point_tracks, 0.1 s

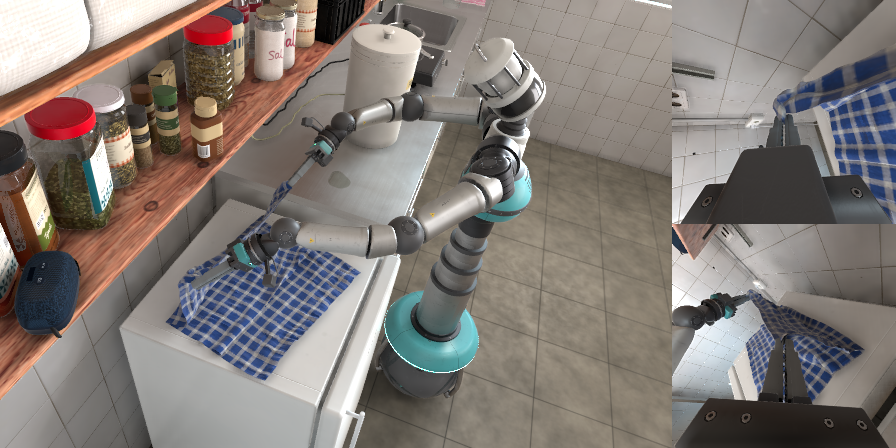R -122 -113 1394, -62 74 -25, -39 -1 92, 2. L -307 134 1144, -86 50 8, 24 26 94, 3. Camera 1926, 12 -73 -67
0: (317.9, 150.3, 1.424)
1: (291.5, 181.2, 1.384)
2: (289.0, 181.7, 1.404)
10: (243.2, 256.3, 1.134)
11: (200.2, 283.4, 1.154)
12: (195.2, 281.9, 1.133)

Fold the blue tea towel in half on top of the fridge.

0: (330.6, 161.6, 1.417)
1: (305.7, 194.8, 1.383)
2: (303.7, 195.2, 1.402)
10: (251.2, 263.9, 1.125)
11: (210.1, 293.7, 1.148)
12: (205.2, 292.1, 1.130)
